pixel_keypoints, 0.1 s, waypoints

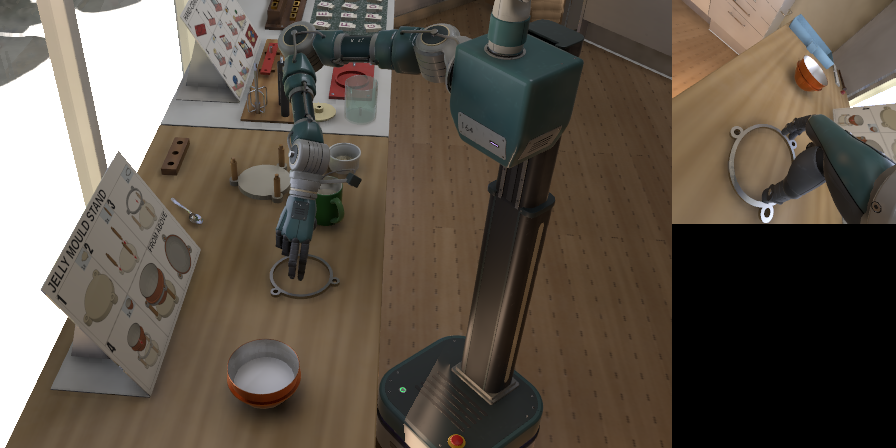R -76 75 1685, -10 77 62, -15 61 -78, 87, tips 15 -4 125, 24 97 125, 7 98 125, -10 41 66, -22 39 59. Base. Camera 1168, 2 -78 -63

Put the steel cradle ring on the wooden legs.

R468507513469548510460592514t500500500i500500500m500500500l500500500 B500500500
